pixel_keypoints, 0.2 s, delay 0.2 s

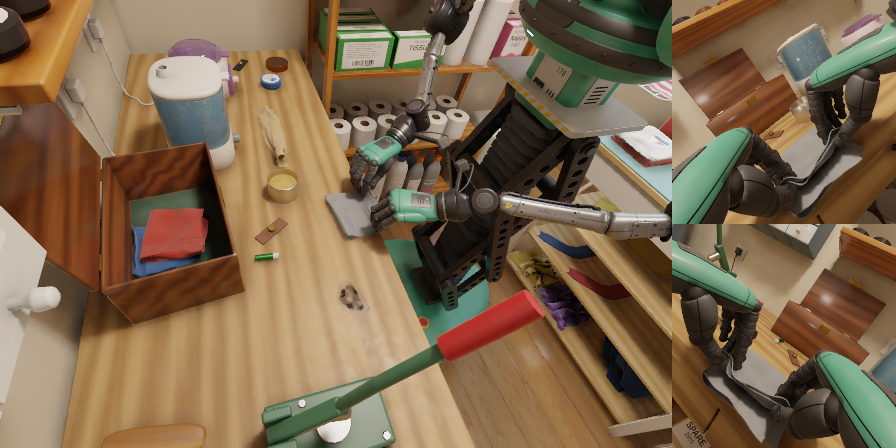R 71 -82 824, -35 83 44, -68 11 -73, 0, tips 16 41 124, 21 55 126, 4 52 125, -13 52 122, -27 54 109. L 101 -15 772, -51 40 76, 85 35 39, 0, tips 15 -38 125, 21 -53 126, 4 -53 125, -13 -53 122, -29 -54 110. Base. Camera 614, 10 -62 -78

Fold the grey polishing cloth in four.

R545378495533446507523449496t499490500i500507500m500510500r500511499l500510500 L576452493550493503537485497t500506499i500490499m500492501r500490500l501490499 B500500500
